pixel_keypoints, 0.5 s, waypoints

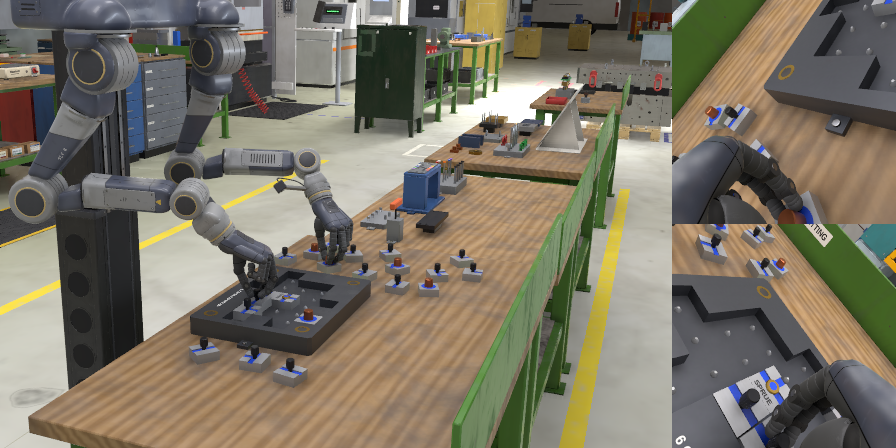R -163 137 1643, 5 96 27, 99 -8 10, 5, tips 15 36 124, 23 56 125, 6 57 125, -10 43 56, -22 42 51. L -16 80 1943, -2 96 27, -62 -22 76, 14, tips 15 -30 124, 24 -59 126, 6 -60 125, -10 -40 65, -21 -39 60. Base. Camera 640, 2 -96 -27

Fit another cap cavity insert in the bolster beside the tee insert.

R415518502416601502425601501t501511497i499494498m500493497r500500500l500500500 L493476500490546498495549503t500492498i499502499m500505498r500500496l501500495 B500500500
